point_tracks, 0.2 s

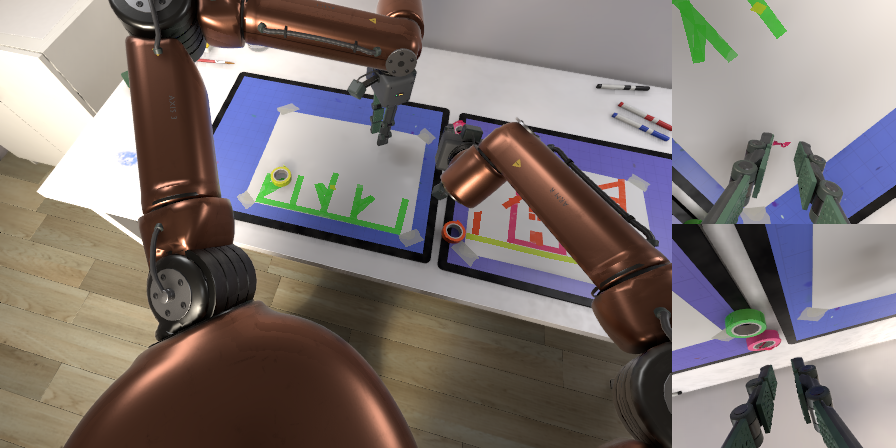R 276 -208 743, 22 -51 83, -97 -23 11, 21. L 104 -220 775, 0 43 90, -34 -85 41, 28. Camera 1413, 0 -43 -90
0: (461.5, 148.7, 0.643)
1: (465.4, 133.6, 0.741)
2: (447.1, 130.0, 0.745)
10: (385.9, 90.1, 0.667)
11: (374.8, 123.2, 0.785)
12: (382.9, 138.0, 0.765)

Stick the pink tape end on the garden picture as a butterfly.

0: (461.5, 148.7, 0.643)
1: (465.5, 133.6, 0.741)
2: (447.2, 130.0, 0.745)
10: (386.9, 84.4, 0.659)
11: (377.4, 120.7, 0.774)
12: (381.7, 131.6, 0.760)
